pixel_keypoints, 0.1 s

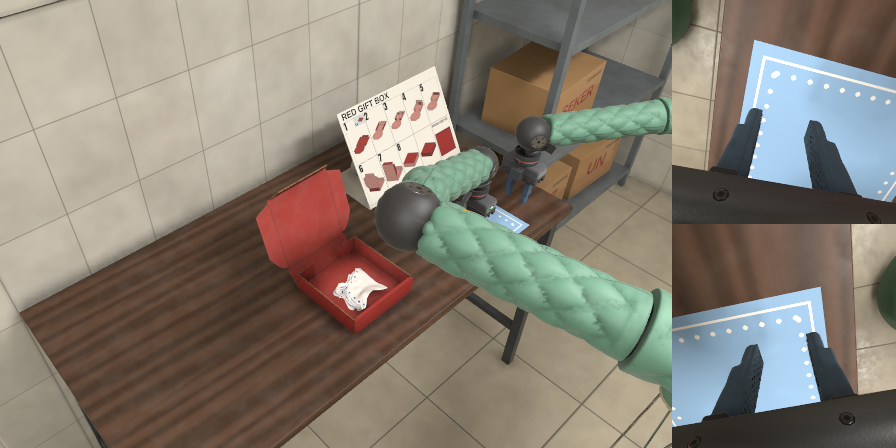R 511 -82 1737, 0 74 67, 69 49 -53, 39. L 346 10 1619, 0 74 68, -69 -49 53, 38. Base. Camera 1214, 0 -74 -68

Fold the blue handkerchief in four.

R687404500 L636452500 B499477501
